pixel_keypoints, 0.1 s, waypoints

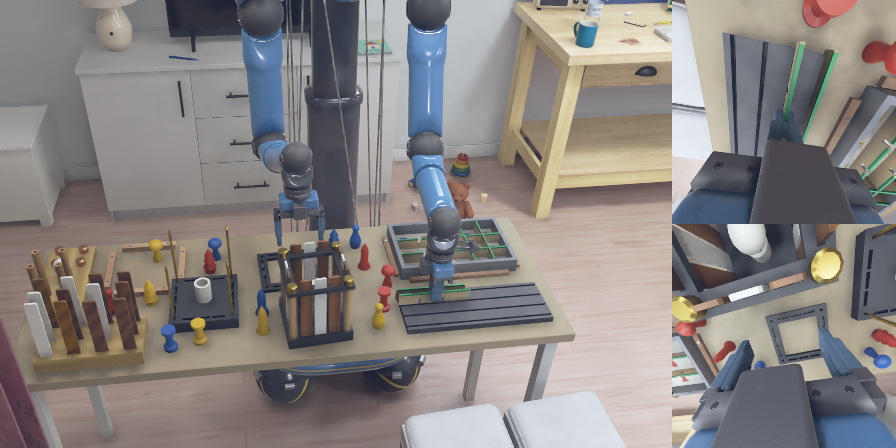R -91 35 1749, 1 86 51, -99 8 -11, 94. L 251 178 1756, -1 80 59, -14 -59 80, 4. Base. Camera 1226, 1 -81 -59

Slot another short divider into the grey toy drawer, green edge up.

R461457500486516500441522500 L605514487599568486601575490 B500500500
